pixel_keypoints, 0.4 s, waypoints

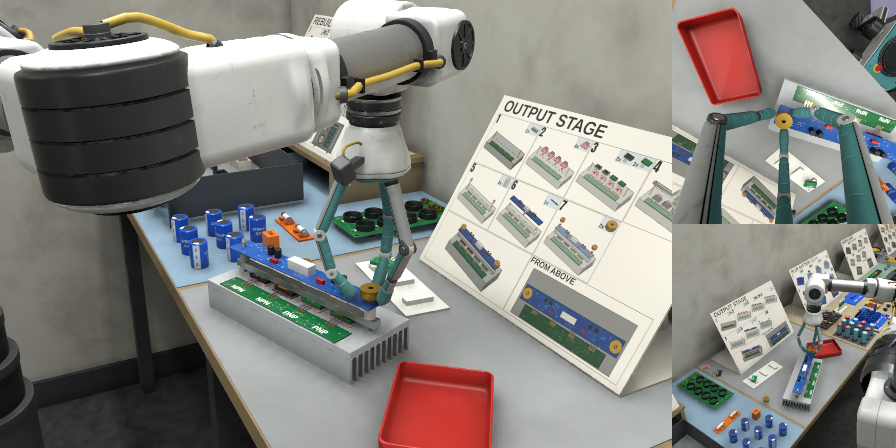R 42 77 802, 0 93 37, -57 -30 76, 31, tips 0 -22 199, 19 11 200, -18 11 200. Base. Camera 1246, 0 -93 -36

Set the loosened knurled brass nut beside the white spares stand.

R535453501530601509537586492t500505500i496497500m504498499 B500500500
